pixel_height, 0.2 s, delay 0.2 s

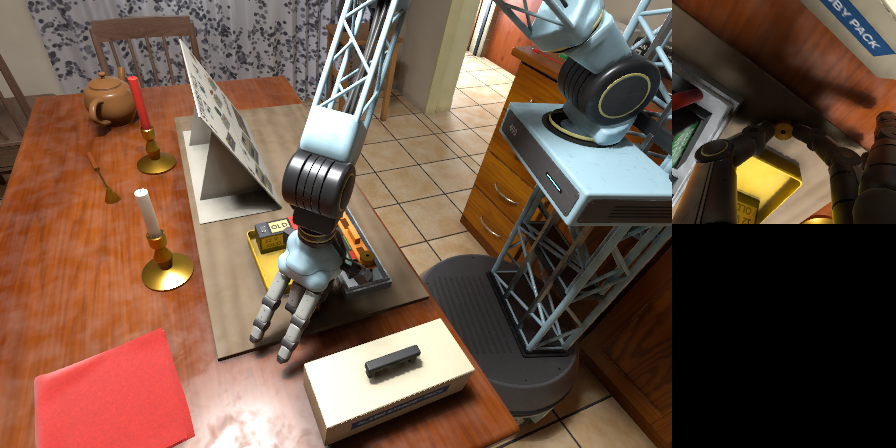R -1 613 440, 0 100 0, -57 0 -82, 21, tips 0 -24 175, 30 119 162, 0 20 177, -30 119 162. Camera 648, 5 68 73, 100 -7 0

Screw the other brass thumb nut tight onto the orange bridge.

R312297047500500500485t500510497i500488509m500486495r500488508
